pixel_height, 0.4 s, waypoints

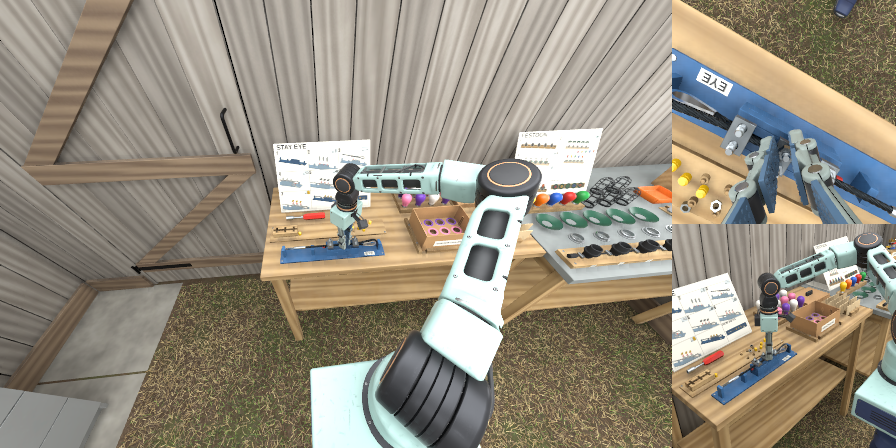R 32 645 519, 0 100 1, -64 0 -77, 13. Base. Camera 724, 0 73 69, 100 0 0

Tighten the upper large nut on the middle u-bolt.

R342241080499599500496 B500500500
